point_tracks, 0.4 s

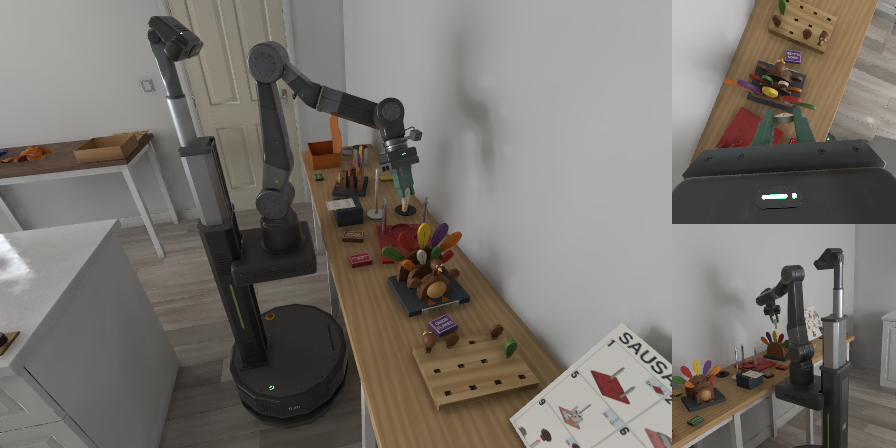R 200 -90 937, 24 96 13, -81 27 -52, 27. Base. Camera 744, -5 -84 -53
0: (395.8, 149.9, 0.922)
1: (410.7, 189.7, 0.949)
2: (399.3, 193.3, 0.925)
base: (0.000, 0.000, 0.000)

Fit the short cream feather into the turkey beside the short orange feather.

0: (375.5, 135.6, 1.011)
1: (387.0, 172.8, 1.034)
2: (383.0, 174.1, 1.022)
